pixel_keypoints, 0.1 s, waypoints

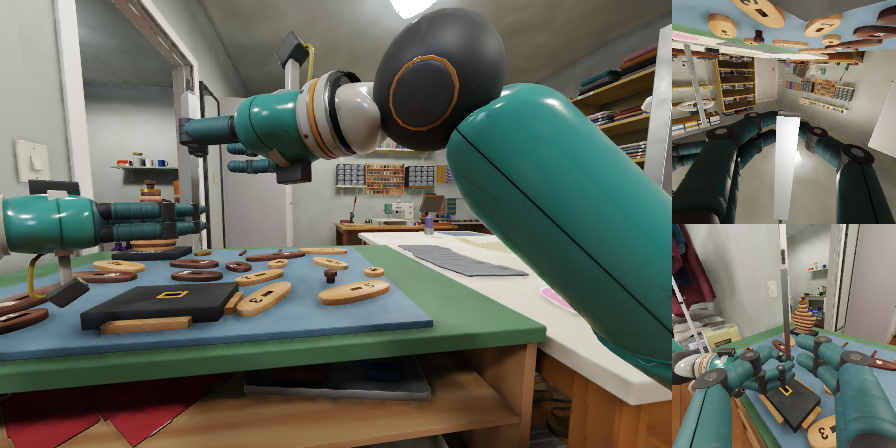R -137 -84 266, -84 -1 55, 55 -5 84, 26, tips 0 -22 145, 12 21 146, -12 21 146. L -206 -9 317, 61 -7 79, -79 -5 61, 17, tips 0 21 144, 12 -13 146, -12 -13 146. Base. Head 0 5. Camera 1033, 0 -100 -9

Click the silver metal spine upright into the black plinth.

R429368547349386565388398550t500500501i500500500m500500500 L221499507352490488359490515t500470485i500525487m500525488 B500500500 E500501
